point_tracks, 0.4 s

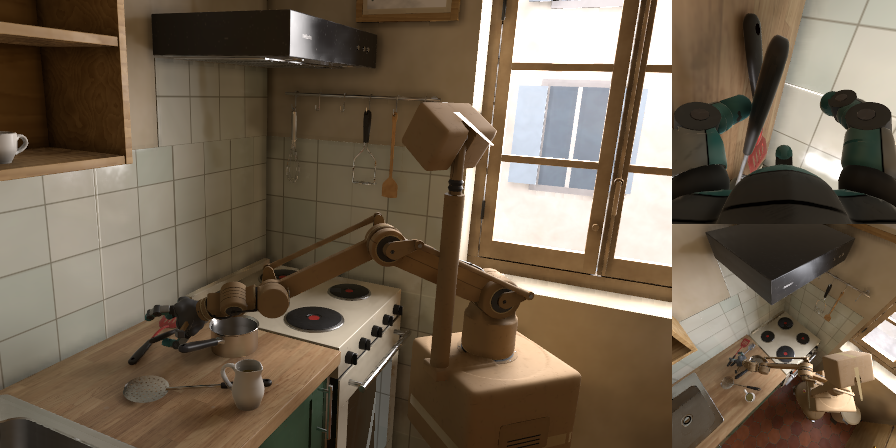R -467 273 1454, -91 35 22, -30 -93 22, 78, tips 0 -46 118, 44 25 120, -45 26 120. Camera 1628, 4 -97 -24
0: (201.0, 309.9, 1.428)
1: (167.3, 341.3, 1.443)
2: (158.9, 306.2, 1.464)
3: (0.000, -0.046, 0.118)
4: (0.044, 0.025, 0.120)
5: (-0.045, 0.026, 0.120)

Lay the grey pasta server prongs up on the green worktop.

0: (201.0, 309.9, 1.428)
1: (167.5, 342.1, 1.443)
2: (158.8, 305.4, 1.465)
3: (0.000, -0.048, 0.122)
